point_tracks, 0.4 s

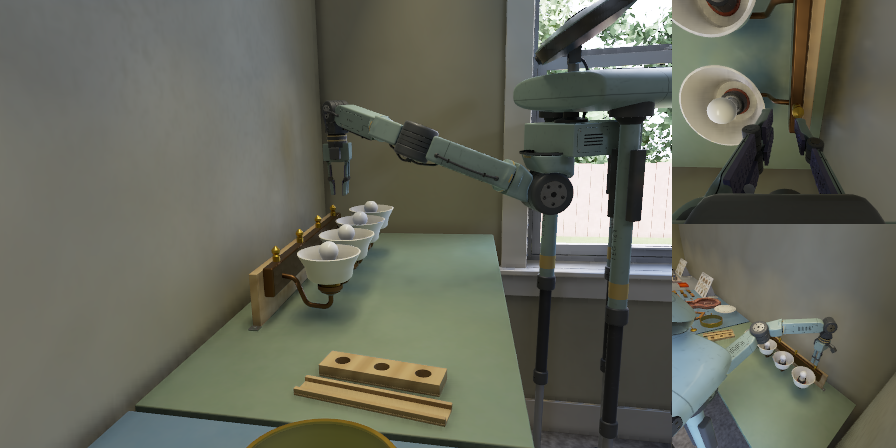R 10 -113 1666, 4 98 21, -97 0 23, 28. Base. Camera 454, -5 -98 -21
0: (336.6, 150.7, 1.640)
1: (345.4, 188.0, 1.660)
2: (331.0, 188.2, 1.671)
base: (0.000, 0.000, 0.000)

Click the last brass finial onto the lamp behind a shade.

0: (349.5, 141.0, 1.623)
1: (362.0, 178.7, 1.640)
2: (340.3, 179.1, 1.656)
